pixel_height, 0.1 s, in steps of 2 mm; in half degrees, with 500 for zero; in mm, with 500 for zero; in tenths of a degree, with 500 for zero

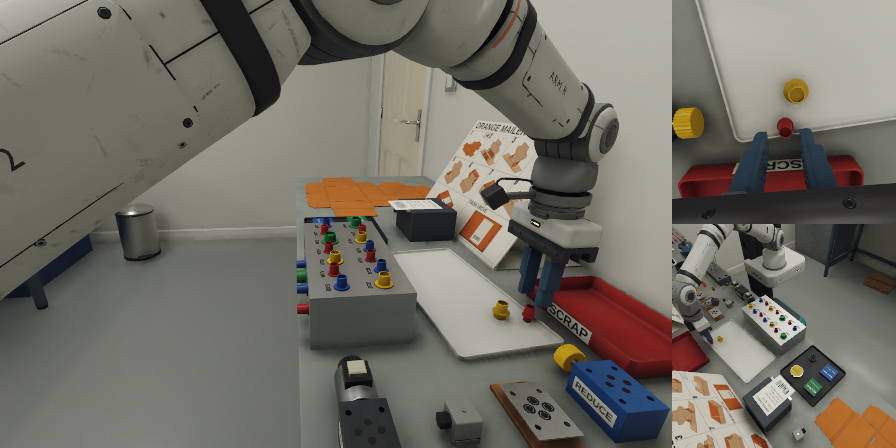R 292 257 429, 0 100 0, -13 0 99, 27. Base. Camera 1114, 0 34 94, 100 -1 0

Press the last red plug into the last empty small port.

R533291427499501501500 B500500500
